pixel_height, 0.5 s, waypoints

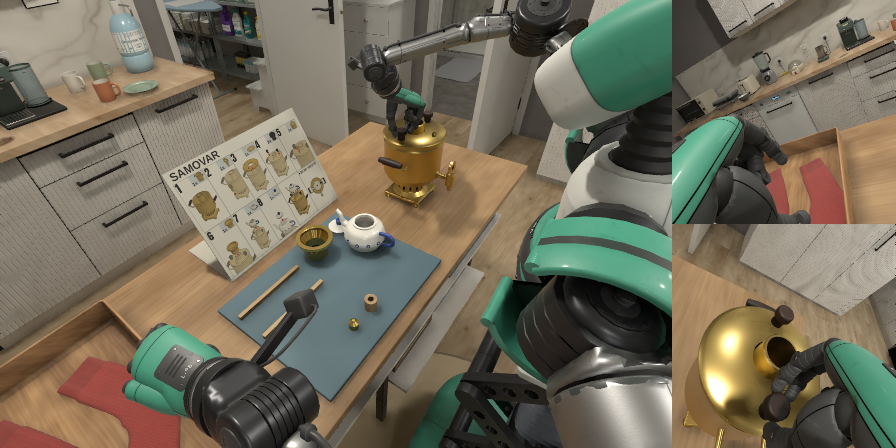R 143 458 896, 0 100 0, 86 0 52, 27, tips 15 26 124, 24 69 126, 7 68 125, -10 41 59, -22 40 53. L -218 419 240, -34 86 37, 83 46 -31, 32, tips 16 -14 124, 15 -79 126, 6 -44 74, -10 -40 66, -21 -39 60. Base. Camera 699, -4 65 76, 100 6 0

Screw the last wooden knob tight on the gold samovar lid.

R402129243500386501501t500499500i500500500m500501501r500498506l500499505 L183360279500500500501t500500500i500500500m500500500r500500499l501500499
